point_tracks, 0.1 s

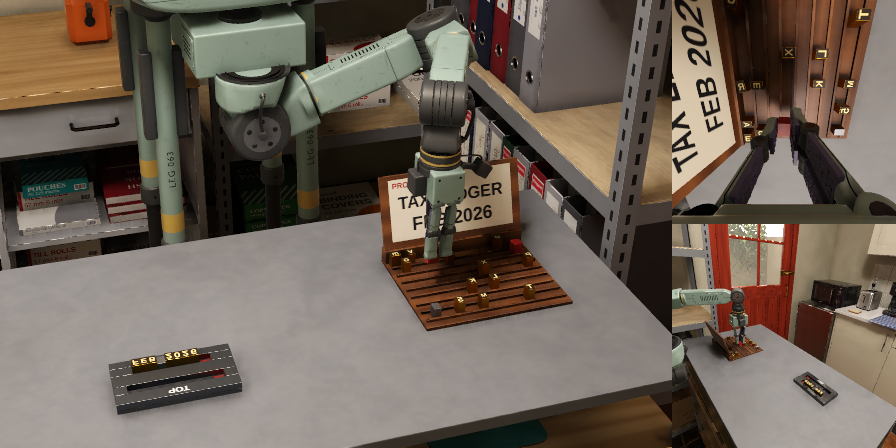R 159 31 1749, -1 86 51, 30 49 -82, 15. Base. Camera 998, 0 -86 -51
0: (438.1, 176.3, 1.687)
1: (430.0, 236.7, 1.763)
2: (438.1, 247.7, 1.734)
base: (0.000, 0.000, 0.000)

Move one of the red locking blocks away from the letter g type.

0: (438.7, 181.8, 1.686)
1: (431.5, 243.2, 1.759)
2: (438.2, 252.2, 1.736)
